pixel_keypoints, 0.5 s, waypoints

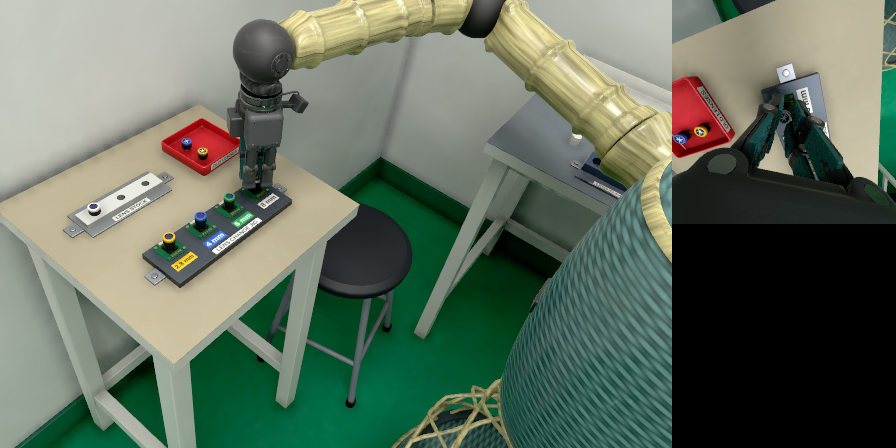R -137 -86 937, -15 69 71, 32 71 -62, 13. Base. Camera 1480, 15 -69 -71

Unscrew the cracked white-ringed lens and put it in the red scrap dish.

R423337500422411505418435495 B500500500
